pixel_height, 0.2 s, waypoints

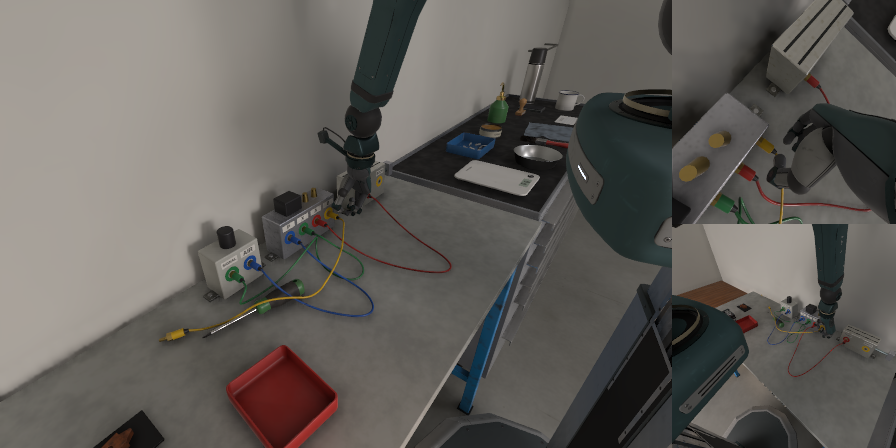R 5 449 732, -46 80 -39, 52 60 61, 10, tips 18 29 106, 17 65 108, 7 43 74. Base. Camera 504, -1 54 84, 100 2 0

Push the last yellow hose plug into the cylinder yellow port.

R345202093500498500502t499498500i499501500m499500500 B500500500
